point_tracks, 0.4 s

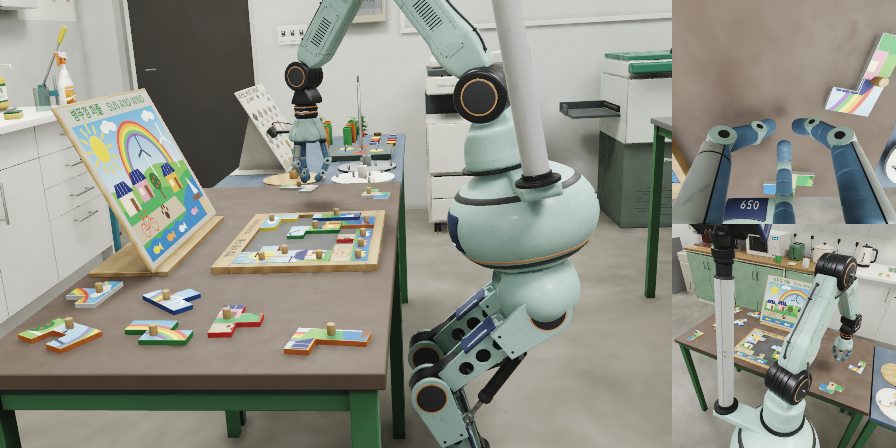R -67 -122 1815, 5 97 26, 61 -23 76, 22, tips 0 -19 146, 16 10 147, -17 10 147. Base. Camera 402, -6 -97 -26
0: (306.0, 127.9, 1.785)
1: (303.4, 176.6, 1.799)
2: (314.0, 173.6, 1.832)
3: (0.000, -0.019, 0.146)
4: (0.016, 0.010, 0.147)
5: (-0.017, 0.010, 0.147)
base: (0.000, 0.000, 0.000)

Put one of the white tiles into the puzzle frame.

0: (296.3, 123.8, 1.885)
1: (292.9, 169.8, 1.902)
2: (305.4, 167.3, 1.929)
3: (0.000, -0.020, 0.146)
5: (-0.017, 0.009, 0.146)
